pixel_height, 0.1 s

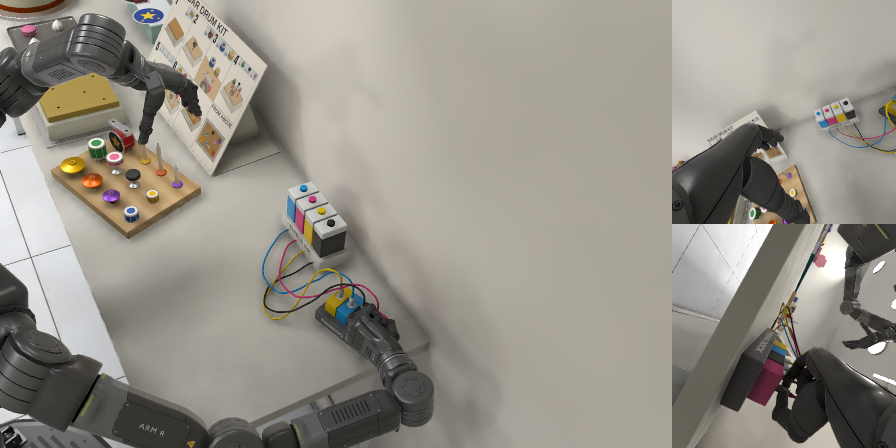R 164 1086 835, 28 20 94, -95 -5 29, 0, tips 19 36 106, 19 55 108, 7 46 63, -10 44 56, -22 42 51. L -228 797 1007, 0 100 0, -64 0 -77, 96, tips 15 12 123, 21 -106 124, 4 -106 125, -13 -107 122, -28 -104 102. Base. Camera 1160, 6 71 70, 100 -8 0

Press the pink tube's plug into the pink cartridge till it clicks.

R375311075500500500500t500499500i500501500m500500499r500500499l500500500 L169122363500500500500 B500500500
